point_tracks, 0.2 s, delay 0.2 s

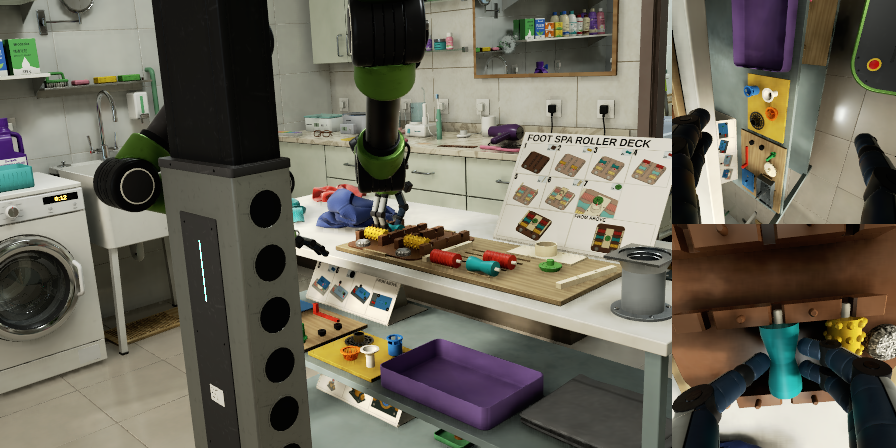R 148 4 1905, 6 97 23, -76 20 -62, 25, tips 0 -22 145, 12 21 147, -12 21 146. L -81 115 1685, 46 71 53, -61 69 -40, 126, tips 0 75 145, 12 -74 147, -12 -74 147. Base. Camera 509, -7 -97 -24
0: (388.3, 180.2, 1.877)
1: (396.2, 222.7, 1.920)
2: (384.3, 226.0, 1.891)
3: (0.000, -0.022, 0.145)
4: (0.012, 0.021, 0.147)
5: (-0.012, 0.021, 0.146)
10: (275.3, 236.0, 1.622)
11: (281.3, 294.2, 1.656)
12: (319.8, 250.0, 1.715)
13: (0.000, 0.075, 0.145)
14: (0.012, -0.074, 0.147)
15: (-0.012, -0.074, 0.147)
base: (0.000, 0.000, 0.000)

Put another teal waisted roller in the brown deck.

0: (400.7, 169.4, 1.811)
1: (409.7, 213.4, 1.856)
2: (395.5, 217.3, 1.823)
3: (0.000, -0.025, 0.145)
4: (0.012, 0.024, 0.147)
5: (-0.012, 0.024, 0.146)
10: (275.2, 236.1, 1.622)
11: (281.3, 294.2, 1.656)
12: (319.8, 250.0, 1.714)
